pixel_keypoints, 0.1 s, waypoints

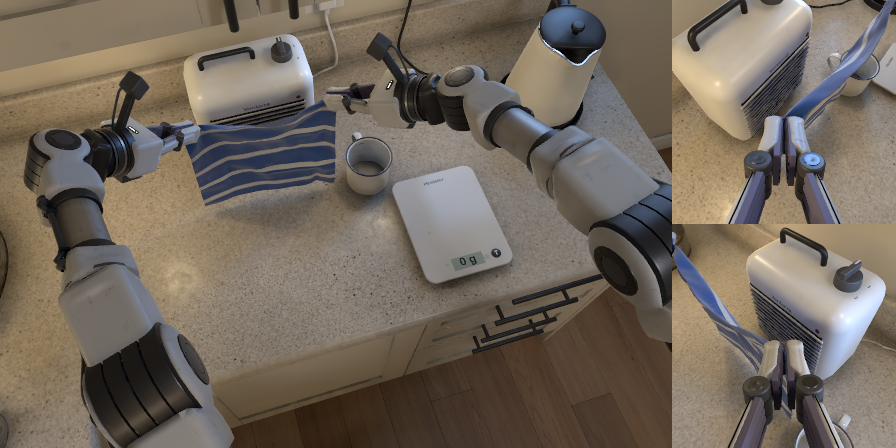R -1 -194 898, -80 -13 59, 43 -81 41, 2. L -224 -137 871, 50 -30 81, 79 54 -28, 2. Camera 992, 0 -45 -89

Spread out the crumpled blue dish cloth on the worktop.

R565313501495323500503305502 L288386501357369500345356501
